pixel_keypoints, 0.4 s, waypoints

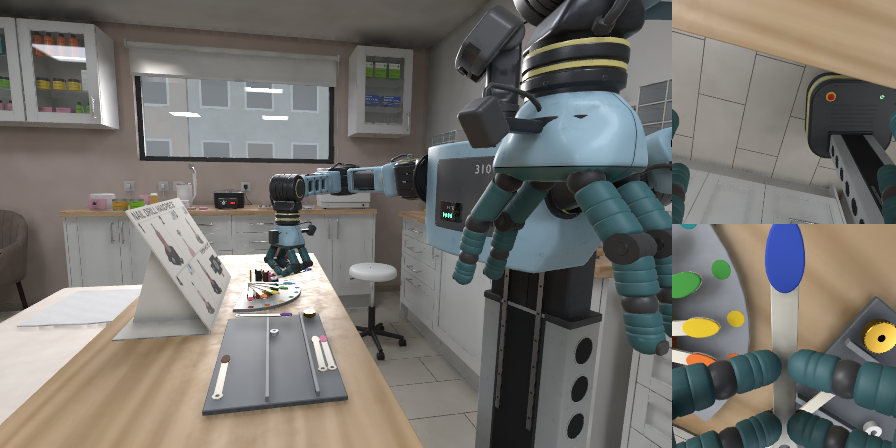R -119 133 879, -1 99 12, 74 9 -67, 2, tips 19 -9 109, 19 10 109, -19 9 110, -19 -9 109. L 156 47 258, -1 99 14, -42 -13 90, 112, tips 19 66 131, 19 -66 131, -19 -66 131, -19 66 131. Base. Camera 336, 1 -99 -13

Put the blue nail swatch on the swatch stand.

R450499633450560631451562634t500503498i500496497m500495497r500504497 B500500500
